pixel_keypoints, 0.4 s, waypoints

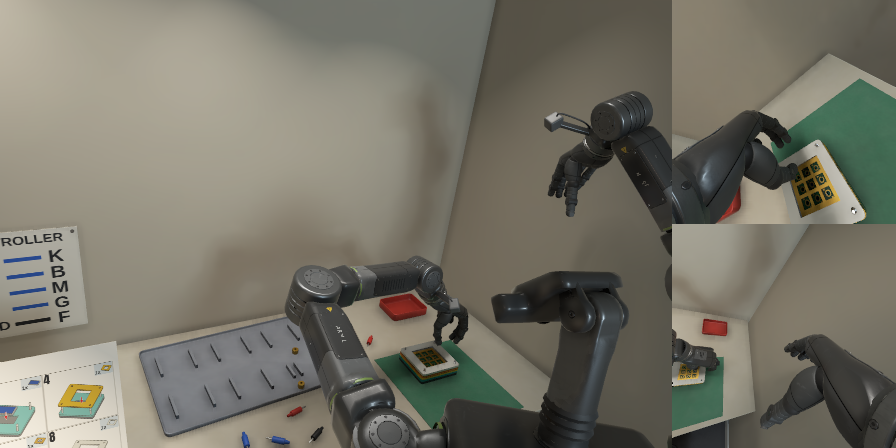R 466 -48 1007, -10 91 40, 14 -38 91, 96, tips 15 -12 123, 21 106 124, 4 106 125, -13 107 122, -28 104 102. L 280 289 1233, -10 91 39, -90 9 -43, 32, tips 15 -23 124, 24 -70 125, 7 -70 125, -10 -40 66, -22 -40 59. Base. Camera 1599, 10 -91 -39

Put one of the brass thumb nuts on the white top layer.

R741379501732479501716450501 L618608500600671498618664501t500500500i500500500m500500500r500500500l501501501 B500500500
